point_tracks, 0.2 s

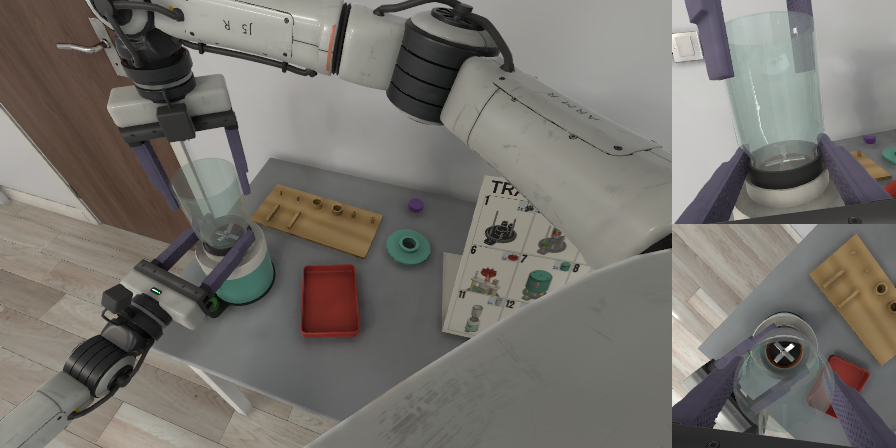R -195 -49 500, -1 66 76, 95 -24 21, 96. L -194 11 576, 45 -67 59, 90 33 -30, 80. Base. Head -30 49. Camera 1360, 0 -66 -75
0: (181.2, 122.1, 0.409)
1: (168.9, 199.5, 0.487)
2: (246.5, 183.2, 0.512)
10: (177.2, 281.9, 0.506)
11: (249.2, 239.0, 0.562)
12: (204.8, 220.1, 0.591)
base: (0.000, 0.000, 0.000)
head: (-0.522, 0.856)

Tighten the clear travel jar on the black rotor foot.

0: (181.3, 122.9, 0.410)
1: (176.4, 188.1, 0.505)
2: (241.9, 195.2, 0.496)
10: (177.4, 282.0, 0.506)
11: (246.9, 237.9, 0.563)
12: (206.9, 221.0, 0.590)
